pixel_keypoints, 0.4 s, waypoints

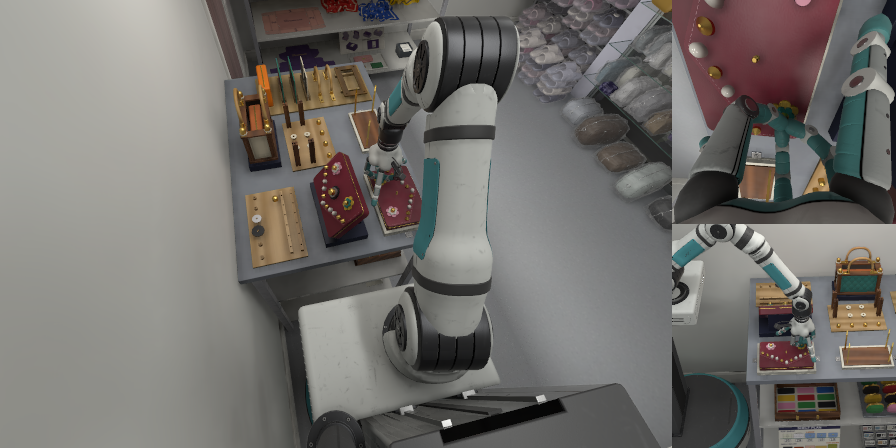R 147 -153 974, 0 50 87, -84 -48 27, 0, tips 0 -6 132, 105 -34 136, 6 5 132, -6 5 132, -102 -34 138. Base. Head -12 60. Camera 825, 0 -50 -87

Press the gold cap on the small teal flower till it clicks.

R548399519547439515539434518t500521480i497501502m485484481r514484481l501500500 B500500500
